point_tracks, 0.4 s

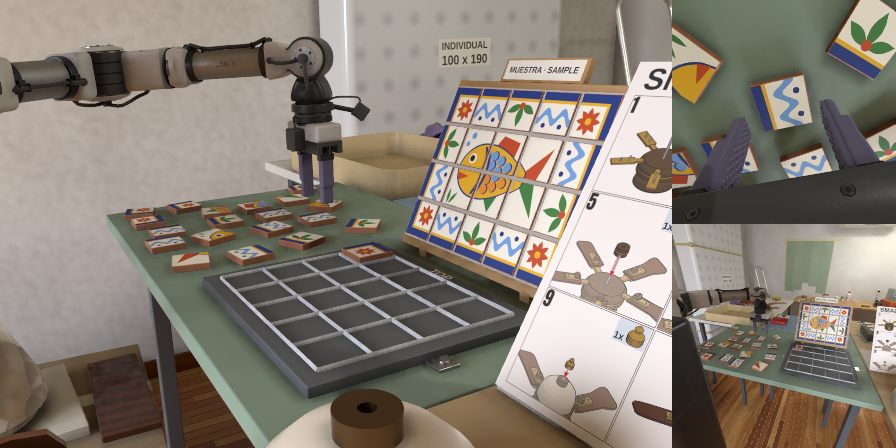R -33 -53 1079, 4 96 27, 48 21 -85, 60. Base. Camera 285, -4 -96 -26
0: (312.3, 121.2, 1.047)
1: (305.6, 187.9, 1.113)
2: (327.0, 195.9, 1.045)
base: (0.000, 0.000, 0.000)

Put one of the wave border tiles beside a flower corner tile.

0: (312.2, 125.6, 1.051)
1: (305.5, 191.7, 1.117)
2: (326.9, 200.1, 1.049)
